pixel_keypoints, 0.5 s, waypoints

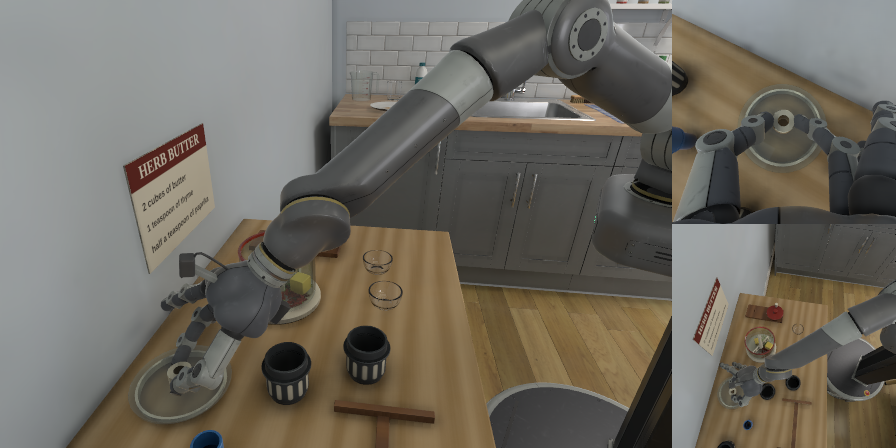R -208 194 569, -65 74 14, -31 -43 84, 24, tips 0 -26 175, 30 117 164, 0 22 178, -30 117 163. Base. Camera 468, 0 -89 -45

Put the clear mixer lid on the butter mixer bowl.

R418521472362629485361610464t500513496i500486509m500480492r500485509
